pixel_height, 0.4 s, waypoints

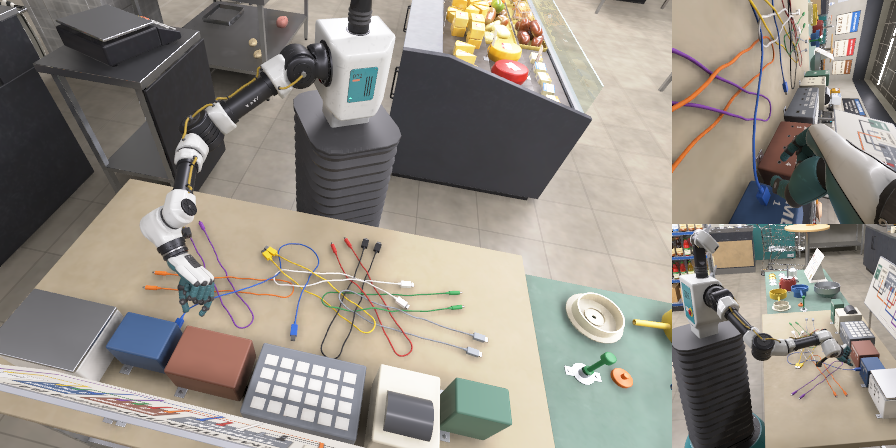R -296 837 429, -12 71 -70, 98 0 -17, 13, tips 16 29 124, 15 70 126, 7 44 65, -10 42 57, -22 41 52. Base. Camera 910, 5 75 66, 100 -7 0

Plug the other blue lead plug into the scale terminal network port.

R253305079500495500504t499496501i500500500m500500507r500499506l500499506 B500500500
